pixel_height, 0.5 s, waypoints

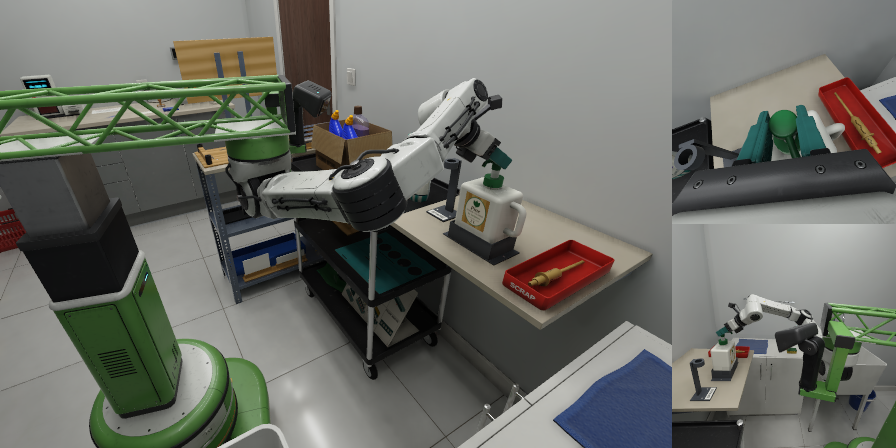R 398 302 814, 79 57 23, 28 0 -96, 32. Base. Camera 553, -1 51 86, 100 3 0

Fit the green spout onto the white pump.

R498159251500500501518 B500500500
